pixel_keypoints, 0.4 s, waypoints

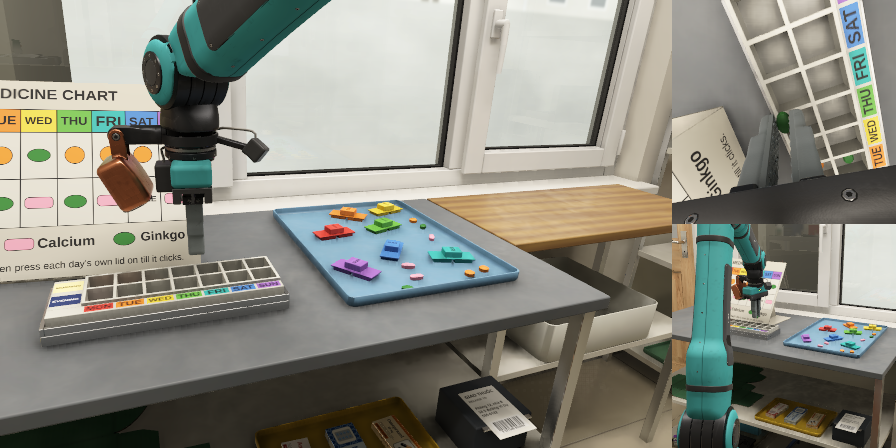R -192 26 662, -5 94 34, 26 34 -90, 11. Camera 331, 5 -94 -34

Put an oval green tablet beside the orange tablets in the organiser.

R314428466320553464320565471
